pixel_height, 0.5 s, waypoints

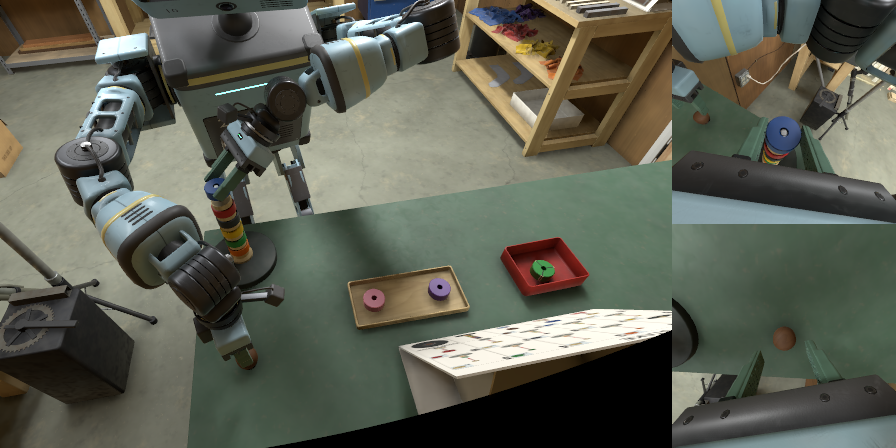R -192 624 273, 0 100 1, 45 1 -89, 58. L -243 467 518, -68 62 -41, -51 1 86, 44. Camera 709, -2 75 66, 100 3 0

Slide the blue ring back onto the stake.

R242348060500500499500 L218189230500501500484
